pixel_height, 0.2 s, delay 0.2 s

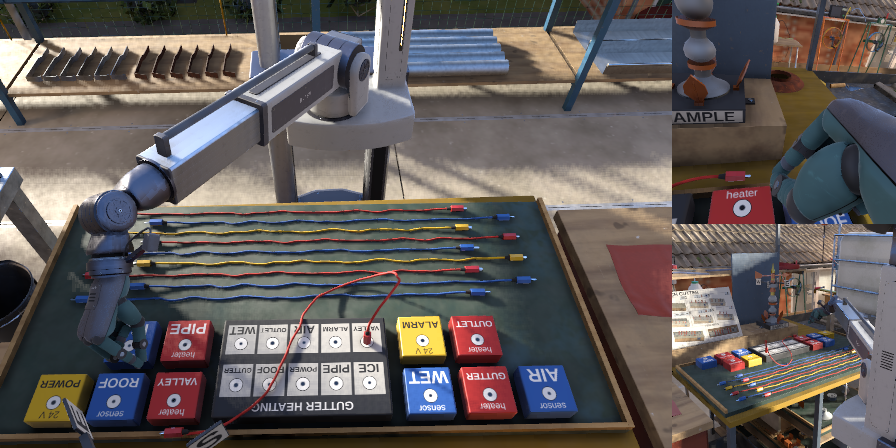R -309 699 314, 43 84 -34, -45 -13 -89, 0, tips 15 47 119, 17 55 121, 7 33 70, -8 29 64, -17 31 57. Base. Camera 849, 0 77 64, 100 0 0

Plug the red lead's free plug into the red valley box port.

R141364139498502497500t500497504i500500500m500504517r499503514l499502515 B500500500
